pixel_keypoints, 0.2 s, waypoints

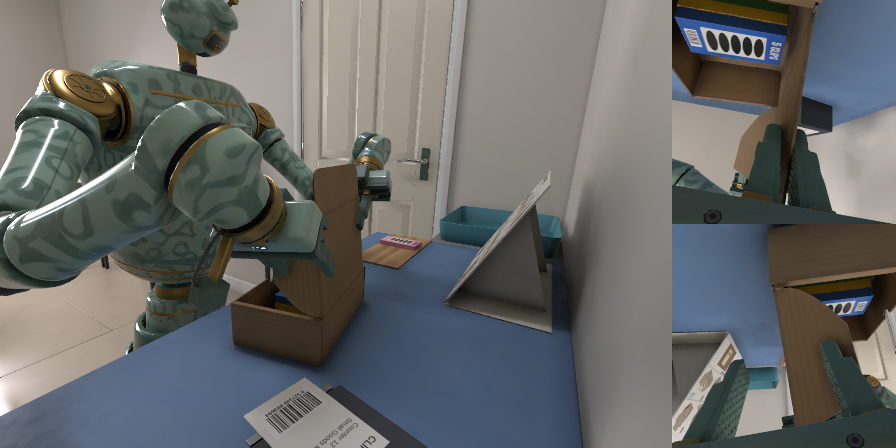R -41 55 428, 30 49 82, -94 1 34, 58. L 38 -3 640, -22 80 -56, 94 0 -35, 7. Base. Camera 328, 2 -97 -24

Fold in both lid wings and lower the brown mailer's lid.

R435484586502546573449544572 L527431501524497503514497499 B500500500
